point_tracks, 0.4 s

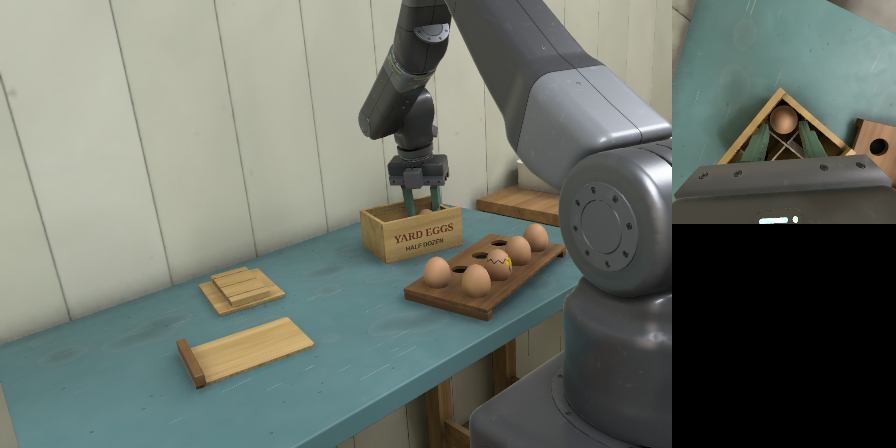R 182 -24 1144, 20 86 47, 90 3 -43, 43. Base. Camera 405, -11 -95 -30
0: (415.7, 158.2, 1.087)
1: (408.5, 211.0, 1.158)
2: (438.0, 211.8, 1.130)
base: (0.000, 0.000, 0.000)

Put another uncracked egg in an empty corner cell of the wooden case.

0: (415.8, 153.2, 1.085)
1: (408.5, 206.5, 1.155)
2: (438.1, 207.1, 1.128)
